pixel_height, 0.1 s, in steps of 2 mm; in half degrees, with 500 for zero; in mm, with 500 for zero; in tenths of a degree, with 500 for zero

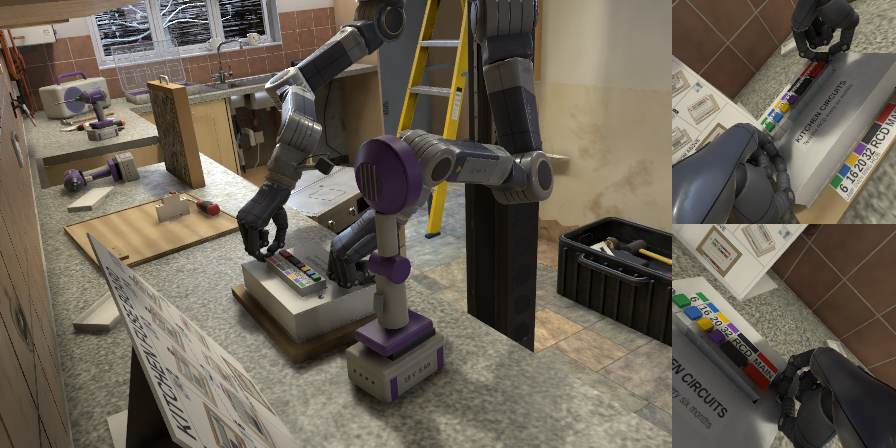R -167 426 925, 0 100 0, -75 0 -66, 0, tips 13 41 104, 23 54 109, 7 45 70, -10 41 62, -22 41 56. L -8 432 787, -1 100 0, 99 1 16, 0, tips 18 -40 104, 19 -53 104, 7 -44 69, -10 -41 62, -21 -40 56. Base. Camera 1402, -4 37 93, 99 10 0

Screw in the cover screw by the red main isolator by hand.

R271259487500499500500t506501499i497496497m500500500r500500500l500500500 L359293481500500499500t500501502i499498503m500500500r500500500l500500500 B500500500
